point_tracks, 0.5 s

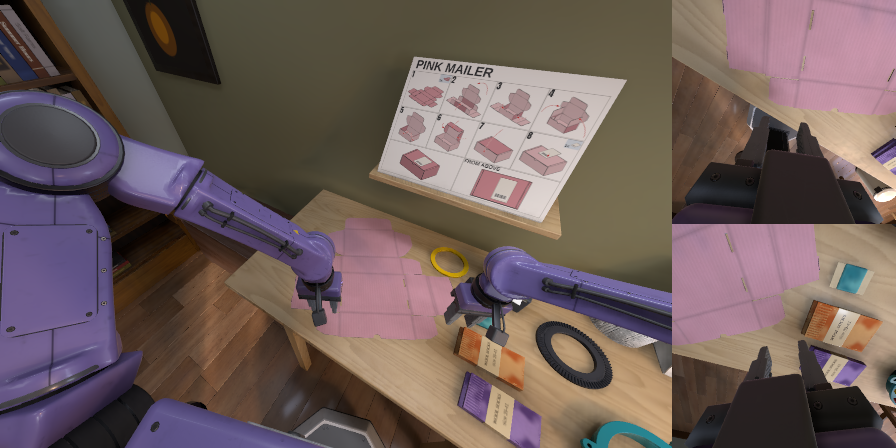R 298 229 558, -7 69 72, 99 12 -2, 40. L -29 205 582, 7 71 71, 99 3 -12, 40. Base. Camera 706, 0 -70 -71
0: (484.8, 294.3, 0.472)
1: (445.9, 316.1, 0.559)
2: (470.6, 319.2, 0.558)
10: (318.0, 279.0, 0.498)
11: (335.5, 305.2, 0.579)
12: (311.9, 303.6, 0.586)
base: (0.000, 0.000, 0.000)

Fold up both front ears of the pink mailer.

0: (485.9, 294.9, 0.470)
1: (446.8, 316.7, 0.557)
2: (471.7, 320.1, 0.556)
10: (318.5, 279.4, 0.496)
11: (336.0, 305.6, 0.578)
12: (312.4, 303.9, 0.585)
base: (0.022, 0.001, 0.073)
